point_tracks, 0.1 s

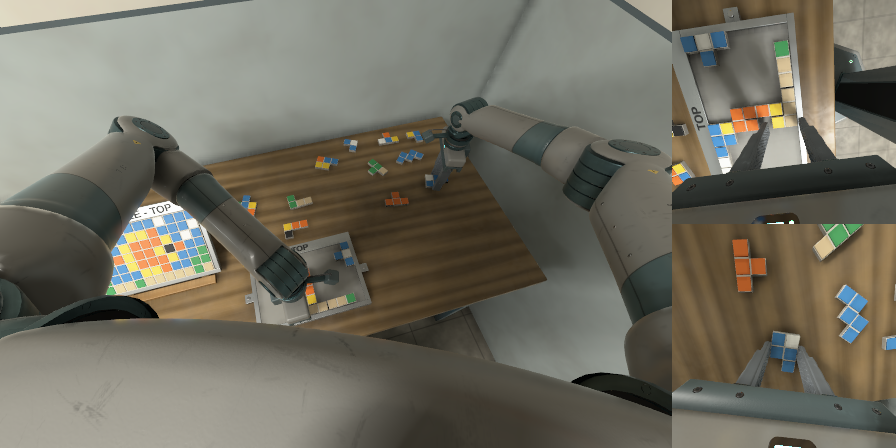R 328 -145 920, 0 48 88, 8 -88 47, 48. L -90 205 713, 1 47 88, 29 85 -45, 55. Base. Head 9 62. Camera 769, 0 -47 -88
0: (448.2, 153.2, 0.814)
1: (436.3, 187.2, 0.904)
2: (434.4, 170.4, 0.936)
10: (293.0, 291.9, 0.607)
11: (303.0, 318.6, 0.696)
12: (296.2, 289.8, 0.730)
base: (0.000, 0.000, 0.000)
head: (0.149, 1.076)

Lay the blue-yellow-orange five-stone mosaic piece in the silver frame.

0: (448.4, 152.6, 0.813)
1: (436.2, 185.5, 0.905)
2: (434.7, 171.2, 0.932)
10: (294.2, 275.6, 0.600)
11: (307.9, 304.8, 0.689)
12: (293.5, 276.1, 0.723)
